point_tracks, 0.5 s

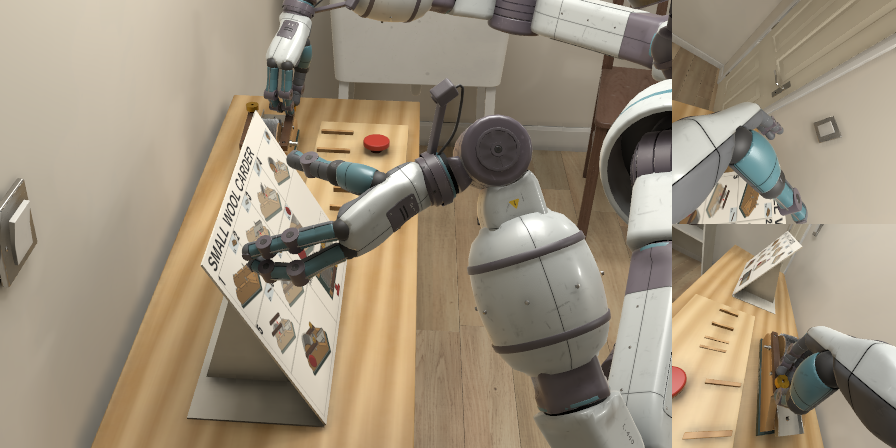R -92 -247 1850, -2 84 54, -46 48 -75, 19, tips 21 40 153, 34 82 155, 9 78 155. L -65 -20 1065, -92 -8 39, 30 -79 54, 119, tips 21 14 152, 30 -130 154, 6 -130 154. Base. Camera 923, 0 -83 -55
0: (288.7, 43.9, 1.785)
1: (294.1, 96.6, 1.865)
2: (284.3, 104.0, 1.836)
3: (0.021, 0.040, 0.153)
4: (0.034, 0.082, 0.155)
5: (0.009, 0.078, 0.155)
10: (376.1, 213.2, 1.018)
11: (298.4, 160.8, 1.103)
12: (258.7, 254.1, 1.027)
13: (0.021, 0.014, 0.152)
14: (0.030, -0.130, 0.154)
15: (0.006, -0.130, 0.154)
base: (0.000, 0.000, 0.000)

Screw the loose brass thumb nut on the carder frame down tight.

0: (288.8, 44.3, 1.783)
1: (293.9, 99.2, 1.855)
2: (286.1, 102.0, 1.844)
3: (0.025, 0.064, 0.144)
4: (0.032, 0.065, 0.149)
5: (0.008, 0.064, 0.150)
10: (376.2, 213.3, 1.018)
11: (298.5, 160.9, 1.102)
12: (258.8, 254.2, 1.027)
